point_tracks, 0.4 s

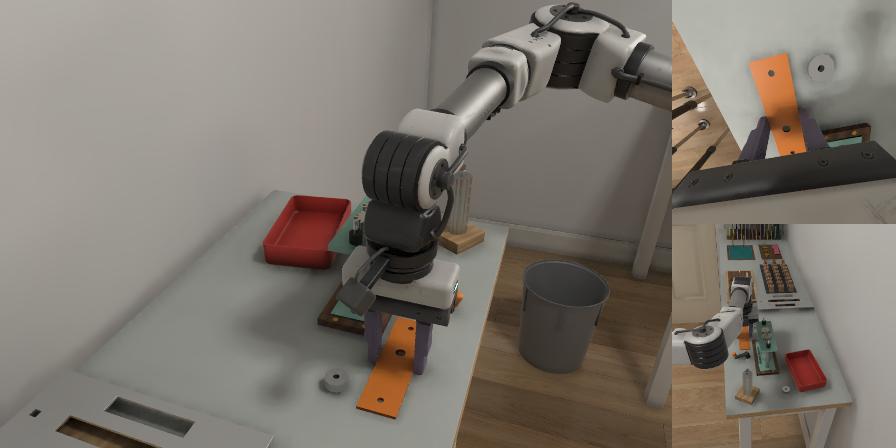R 68 146 630, 2 87 49, -93 -16 33, 41. Base. Camera 451, -2 -87 -49
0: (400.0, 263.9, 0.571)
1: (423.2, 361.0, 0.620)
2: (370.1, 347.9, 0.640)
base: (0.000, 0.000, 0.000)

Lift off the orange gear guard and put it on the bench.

0: (400.0, 263.4, 0.571)
1: (429.0, 362.0, 0.618)
2: (364.5, 346.1, 0.642)
